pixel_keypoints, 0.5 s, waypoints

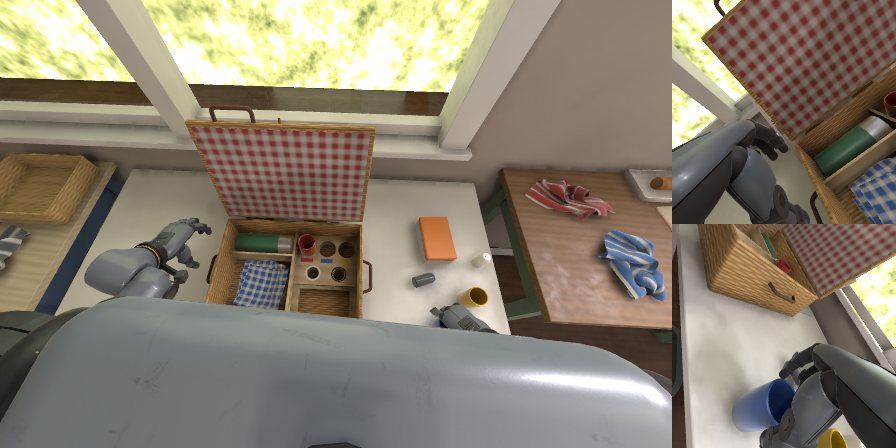R 317 281 709, 17 35 92, -56 -73 38, 45, tips 17 5 124, 27 89 125, 6 44 75, -13 40 66. L -364 62 665, 1 36 93, -5 93 -36, 76, tips 17 -1 123, 28 -92 125, 6 -93 124, -17 -93 121. Base. Head 6 63. Camera 1599, 0 -46 -89

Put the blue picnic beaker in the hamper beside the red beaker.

R622647500617659503602634497t500507500i500492500m500500500r500500500 L336511500359561498368506502t500500500i500500500m500500500r500499500 B500500500
